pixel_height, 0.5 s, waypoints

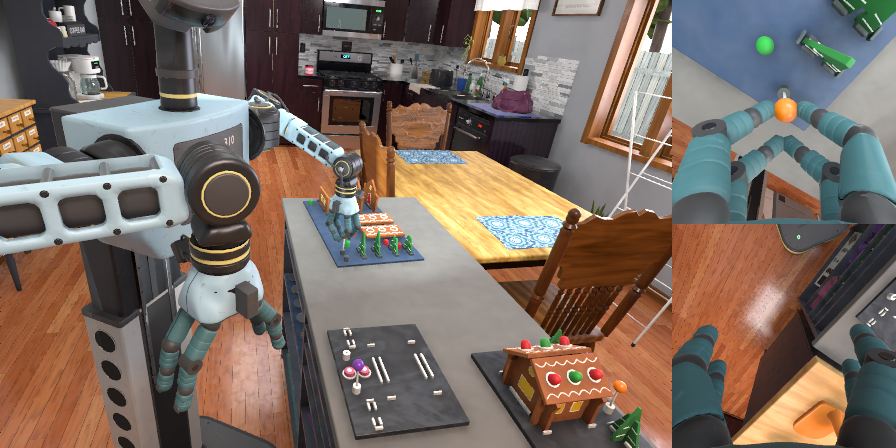R -102 363 371, 0 100 0, 66 0 75, 112, tips 19 -66 131, 19 66 131, -19 66 131, -19 -66 131. L 61 572 1118, 0 100 0, 78 0 -62, 16, tips 19 17 130, 19 -14 130, -19 -5 130, -19 5 130. Base. Camera 653, 3 43 90, 100 -8 0

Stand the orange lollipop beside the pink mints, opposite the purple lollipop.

R225357290500500500500i500500500m500500500r500500500 L342223119500500500485t500487495i500520491m500519489r500481489 B500500500
